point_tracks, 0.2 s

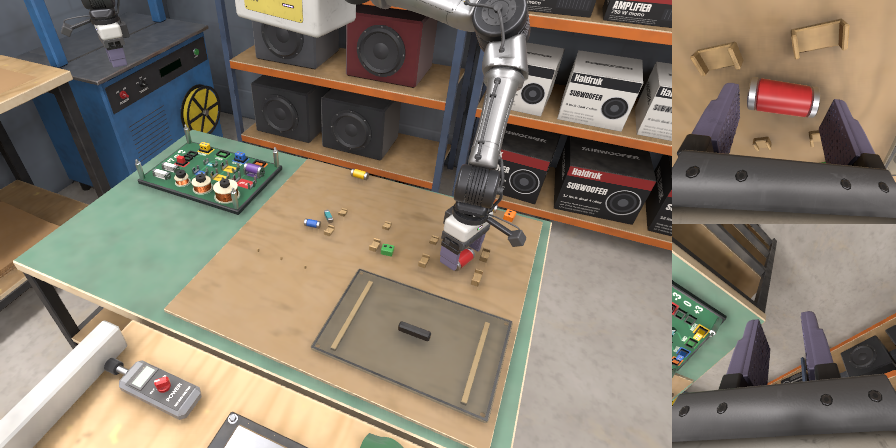R -618 -466 1323, 1 76 65, -52 -56 65, 32. L 267 59 998, 0 76 66, -74 44 -51, 74. Base. Camera 744, 0 -75 -66
0: (102.5, 13.9, 1.244)
1: (118.5, 61.4, 1.306)
2: (114.6, 55.4, 1.340)
10: (470.6, 207.0, 0.919)
11: (446.5, 261.4, 0.974)
12: (473.1, 240.6, 1.021)
base: (0.000, 0.000, 0.000)

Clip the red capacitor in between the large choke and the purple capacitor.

0: (102.6, 13.9, 1.245)
1: (118.6, 61.4, 1.306)
2: (114.7, 55.4, 1.340)
10: (470.3, 207.6, 0.920)
11: (446.2, 261.9, 0.975)
12: (472.8, 241.1, 1.023)
